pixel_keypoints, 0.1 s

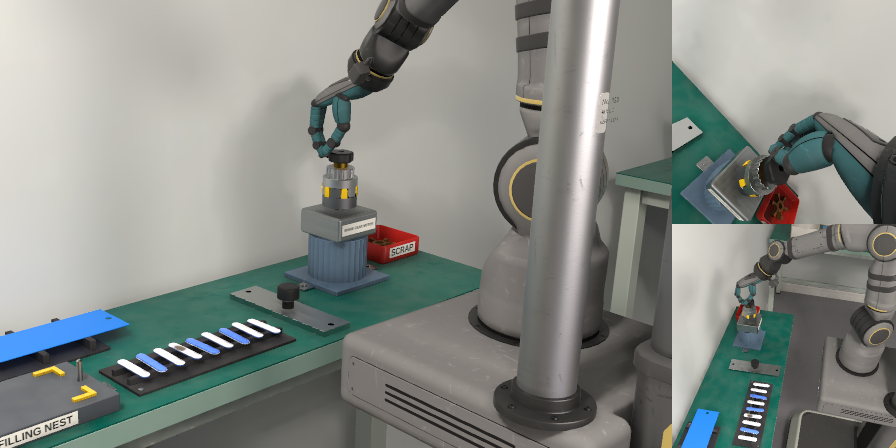R -6 -103 1334, -4 96 28, -75 -21 63, 0, tips 23 41 100, 19 50 105, 5 52 106. Base. Camera 1264, 3 -96 -28

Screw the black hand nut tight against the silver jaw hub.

R505249498517382489486373507t490471505i500517500m500514499 B500500500
